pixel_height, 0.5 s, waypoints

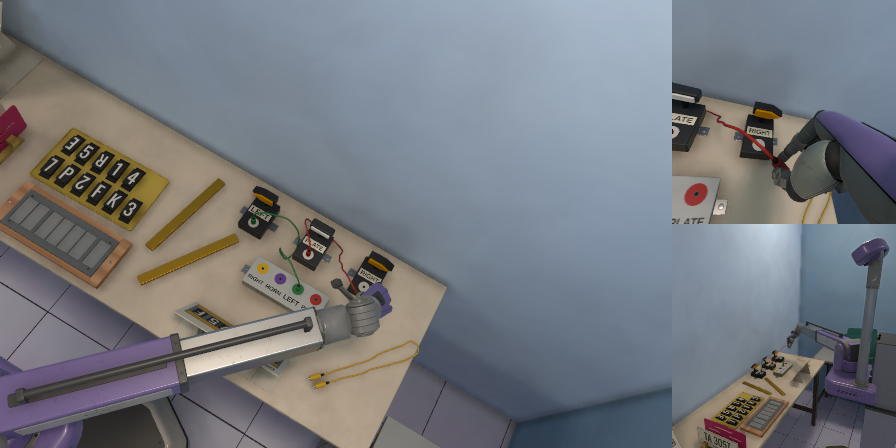R 265 1334 420, -21 97 11, 79 11 60, 0, tips 14 42 121, 15 65 123, 7 33 70, -8 29 64, -17 31 56. Camera 1504, 14 90 42, 99 -15 0

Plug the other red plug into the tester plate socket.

R338303134531508534501t501512495i502487497m500500500r500500499l500500501
